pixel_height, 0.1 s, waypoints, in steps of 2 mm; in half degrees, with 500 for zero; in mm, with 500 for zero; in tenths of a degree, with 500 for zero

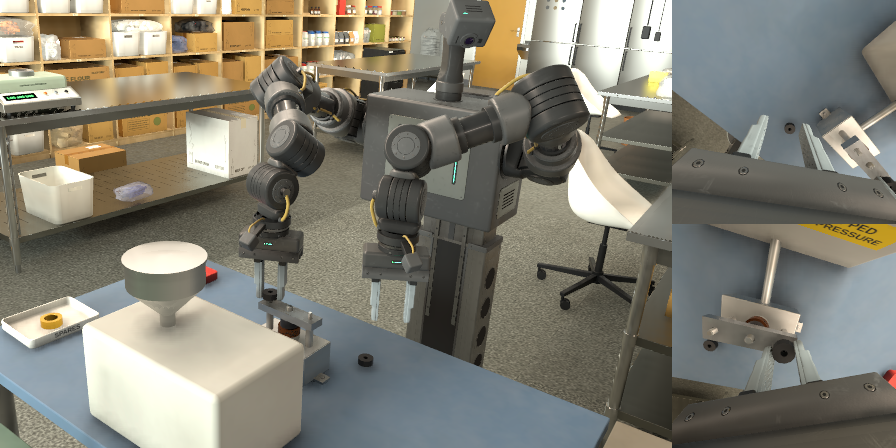R -94 538 1077, 0 100 0, -99 0 15, 28. L 123 519 979, 0 100 0, -100 0 5, 44. Base. Camera 1516, 2 34 94, 100 -5 0

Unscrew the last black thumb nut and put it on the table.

R269290490499440500491 L390312499500500500500 B500500500
